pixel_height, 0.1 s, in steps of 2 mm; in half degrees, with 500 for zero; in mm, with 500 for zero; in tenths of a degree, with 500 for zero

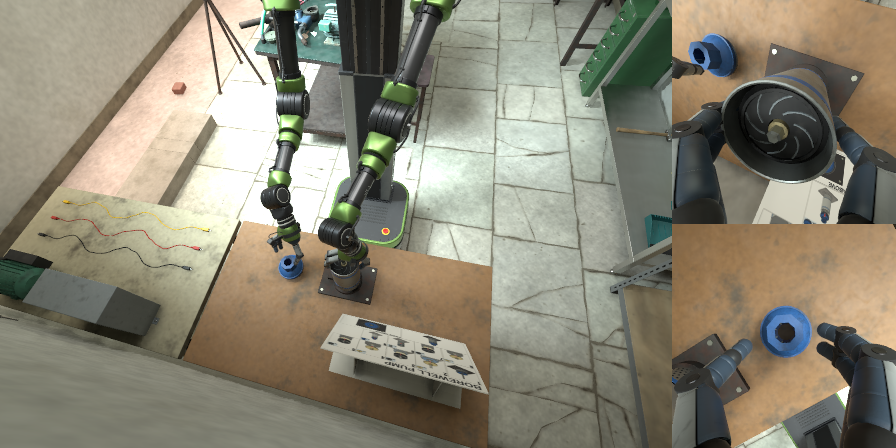R -286 1024 444, -26 92 -31, -76 0 65, 71, tips 0 -44 145, 12 44 146, -12 44 147. L -72 967 375, -28 96 3, 96 29 -5, 95, tips 0 57 145, 12 -54 146, -12 -55 147. Base. Camera 1961, -9 87 48, 99 10 0

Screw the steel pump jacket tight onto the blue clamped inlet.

R286254468t500499500i500500500 L344264496500575501485t500461496i500527499m500526500 B500500500
